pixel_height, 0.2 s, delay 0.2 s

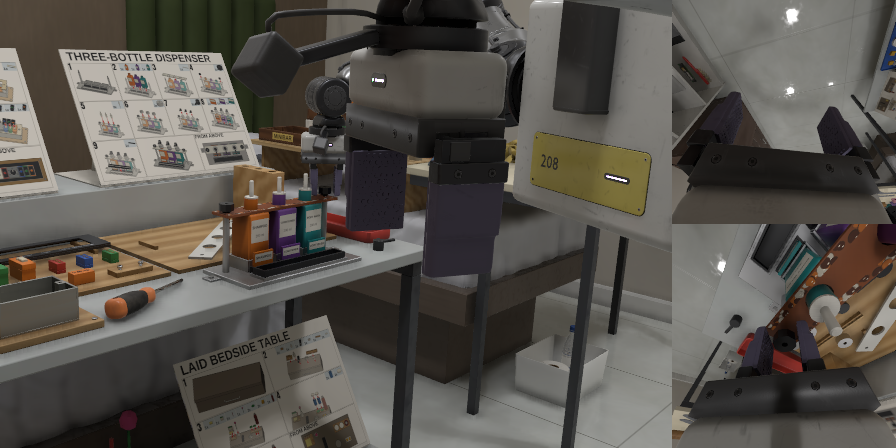R -10 270 1453, 0 100 0, -100 0 -8, 32. L 50 106 444, 0 100 0, -38 0 93, 94. Base. Camera 400, 1 23 97, 100 -4 0

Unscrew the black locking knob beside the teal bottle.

R324187129500608500500 L412229294 B500500500
